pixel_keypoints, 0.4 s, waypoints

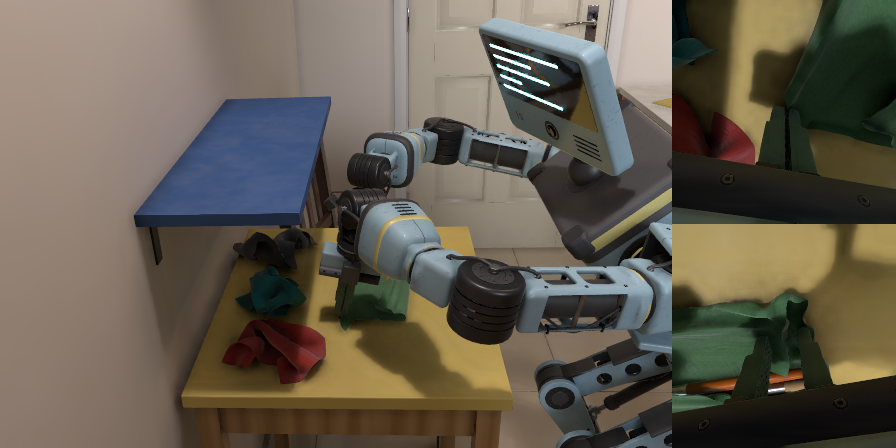R 76 81 1419, 4 90 43, 6 -43 90, 26. L 11 157 1242, -18 88 43, 98 18 3, 2. Base. Camera 715, -5 -90 -44

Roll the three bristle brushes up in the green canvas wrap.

R535464493534547495535535491 L515540500512623500498620500 B500500500
